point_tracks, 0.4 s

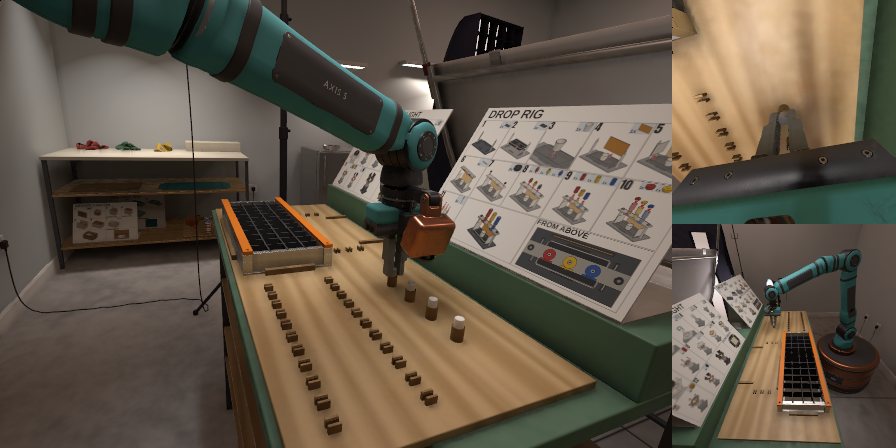R 106 82 653, -5 96 27, 93 -6 37, 12. Camera 299, 5 -96 -27
0: (398.7, 203.7, 0.620)
1: (385.0, 268.4, 0.647)
2: (400.1, 266.5, 0.659)

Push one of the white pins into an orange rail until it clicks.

0: (393.1, 172.2, 0.618)
1: (382.5, 238.1, 0.647)
2: (392.0, 237.2, 0.655)
